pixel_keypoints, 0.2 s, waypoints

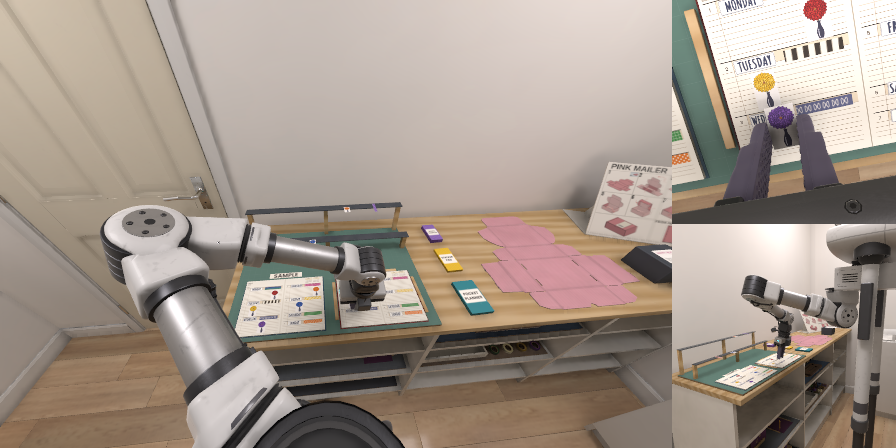R 63 228 638, -2 63 77, 100 -5 7, 22. Base. Camera 1477, 0 -78 -63

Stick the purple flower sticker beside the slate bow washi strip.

R534610492524635494535633492 B500500500
